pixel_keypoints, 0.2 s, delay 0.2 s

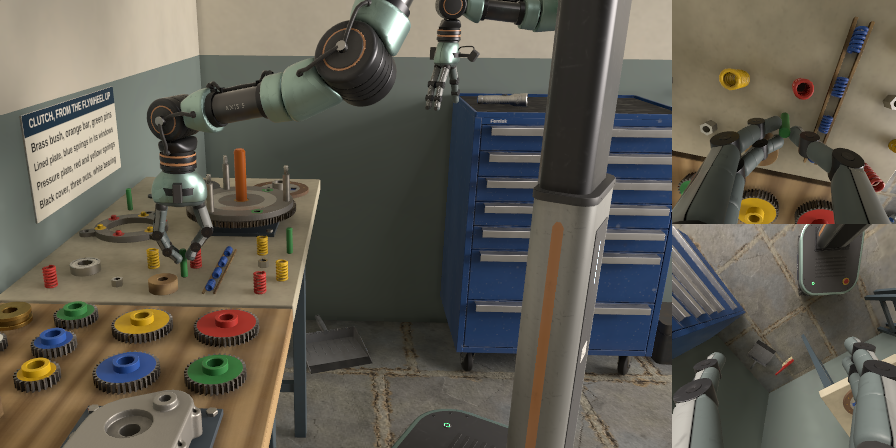R 281 -319 1637, -1 95 33, -54 27 -80, 126, tips 0 -75 146, 12 74 147, -12 74 147. L -267 49 1102, -4 95 32, 99 -1 15, 5, tips 0 13 146, 12 -11 148, -12 -7 147. Base. Camera 455, 1 -95 -32

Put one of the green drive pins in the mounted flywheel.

R610244500618310500595320500t500500500i500500500m500500500 L344436498353535498341535499t500494498i500506498m500502498 B500500500
